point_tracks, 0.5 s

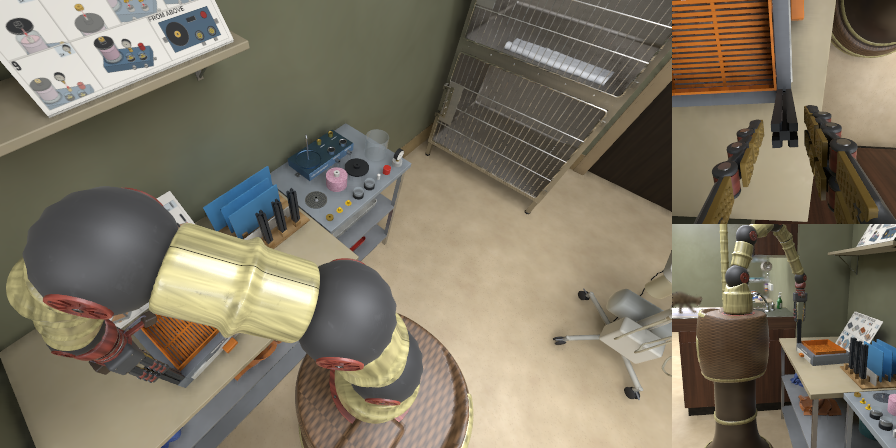R -457 348 775, -1 58 82, 78 51 -35, 42. Base. Camera 1074, 1 -57 -82
0: (124.0, 351.8, 0.677)
1: (143.1, 355.3, 0.786)
2: (157.4, 371.9, 0.765)
base: (0.000, 0.000, 0.000)

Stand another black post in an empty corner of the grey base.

0: (141.0, 313.0, 0.686)
1: (157.7, 321.7, 0.795)
2: (172.1, 337.4, 0.773)
